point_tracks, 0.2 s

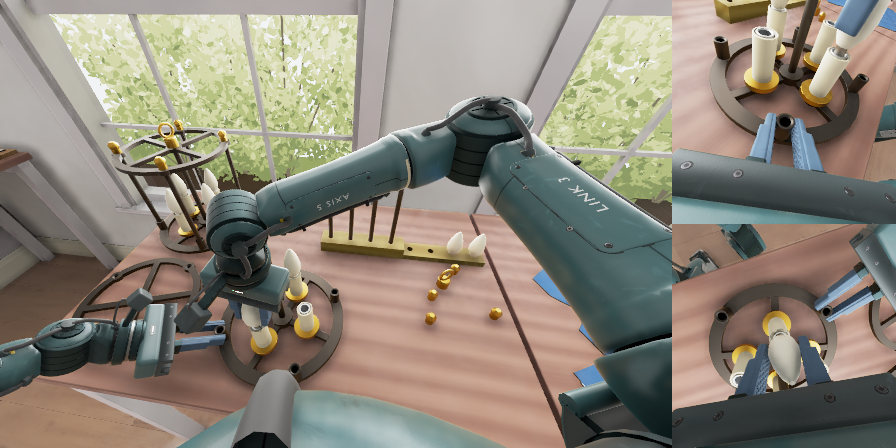R -140 152 420, -14 73 67, -97 -24 6, 35. L -233 214 487, 80 16 57, 38 61 -70, 20. Base. Camera 513, 0 -75 -66
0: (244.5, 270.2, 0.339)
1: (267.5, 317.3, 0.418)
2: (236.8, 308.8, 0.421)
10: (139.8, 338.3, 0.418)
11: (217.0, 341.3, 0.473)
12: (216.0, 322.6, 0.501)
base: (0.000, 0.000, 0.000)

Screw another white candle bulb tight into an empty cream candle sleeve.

0: (240.7, 274.6, 0.334)
1: (260.9, 321.7, 0.411)
2: (243.7, 304.3, 0.428)
10: (139.9, 338.4, 0.418)
11: (217.0, 340.1, 0.475)
12: (216.1, 323.5, 0.500)
